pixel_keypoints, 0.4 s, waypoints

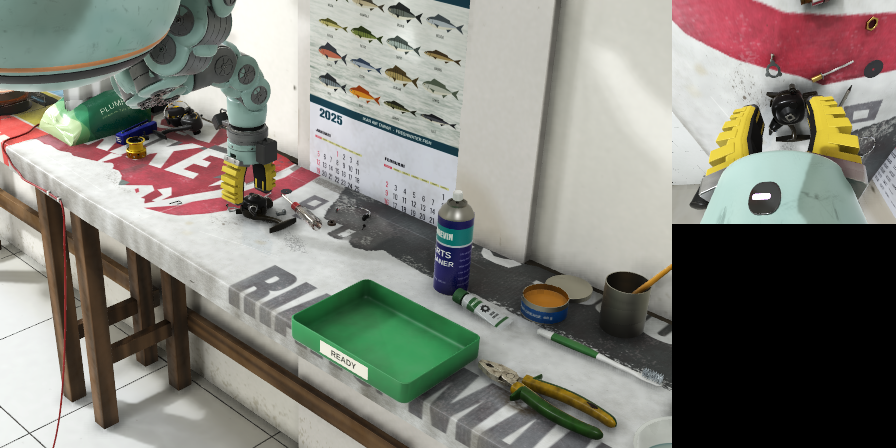R -151 -58 1724, -2 89 46, 67 -33 66, 48. Camera 1512, 2 -89 -46

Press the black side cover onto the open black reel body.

R411347498399452499426435497
